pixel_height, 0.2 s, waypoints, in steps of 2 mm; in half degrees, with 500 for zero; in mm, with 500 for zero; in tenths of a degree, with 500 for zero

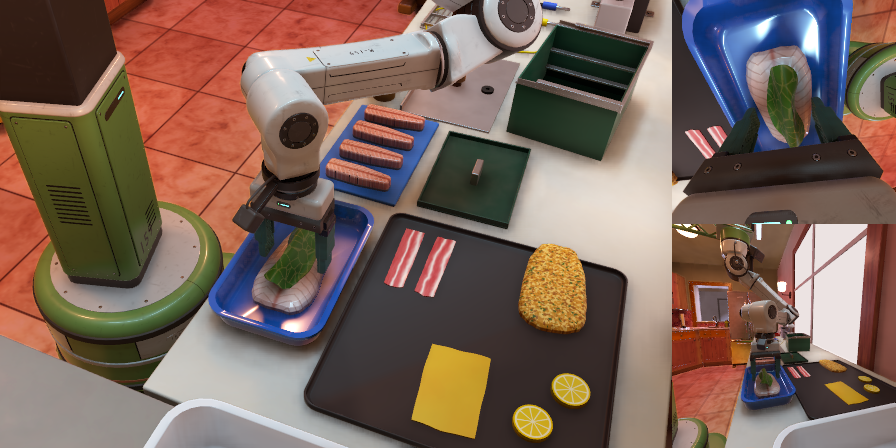R -53 664 637, 0 100 0, -93 0 36, 74. Base. Camera 1559, 0 69 72, 100 0 0

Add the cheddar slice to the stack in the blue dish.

R290241457500500500476 B500500500
